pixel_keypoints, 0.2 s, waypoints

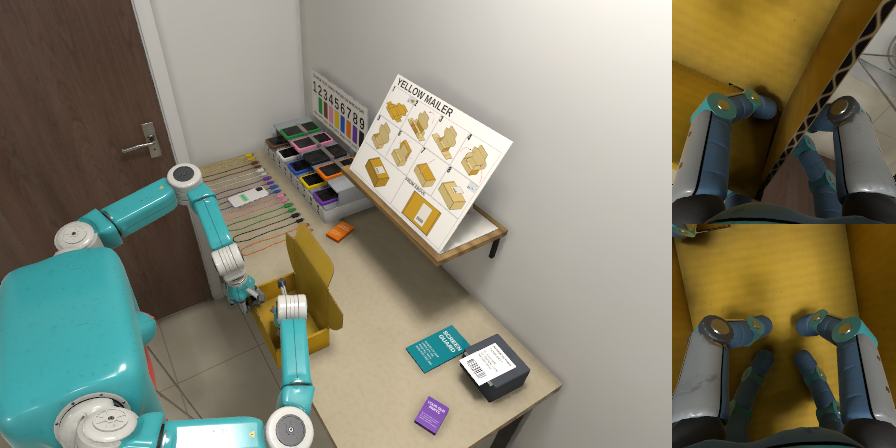R -137 272 1261, -15 33 93, 86 51 -4, 30, tips 0 -22 123, 22 0 123, 0 22 123, -21 0 123. L -257 236 1308, 10 68 73, 11 72 -68, 9, tips 0 10 118, 17 0 119, 0 -12 119, -4 0 115. Base. Camera 1900, 0 -76 -65

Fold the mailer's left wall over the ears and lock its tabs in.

R454637507443639506461655506t500500500i500500500m500506502r479500505 L401581505413620506413612502t500490493i477500486m500522484r513500490 B500500500
